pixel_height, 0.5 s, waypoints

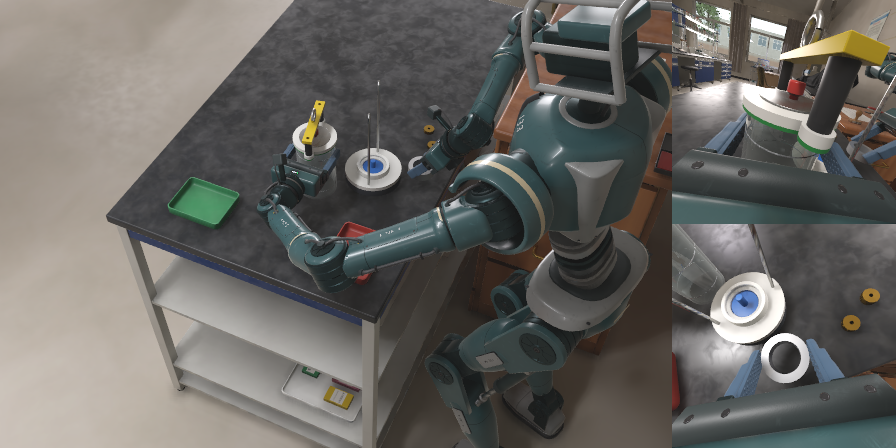R 168 1359 1353, -47 81 34, 59 0 81, 61. L -78 1297 1347, 42 -1 91, 91 0 -42, 89. Base. Camera 1415, -2 76 65, 100 3 0

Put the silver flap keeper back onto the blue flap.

R400151096500467500491 L315148118500500500491 B500500500
